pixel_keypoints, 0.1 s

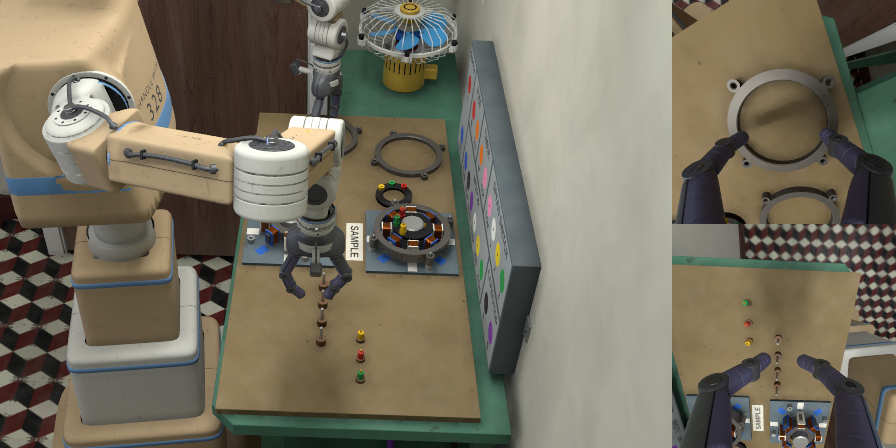R -35 111 1477, -3 75 66, -100 -4 0, 30, tips 0 -23 146, 0 23 146. L -24 -227 2025, -3 75 66, 41 -60 69, 82, tips 0 50 146, 0 -49 146. Base. Camera 2049, 3 -75 -66

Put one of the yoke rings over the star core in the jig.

R479519500494600500461598500t500499500i500501500 L490284501498334503478371500t500500500i500499500 B500500500
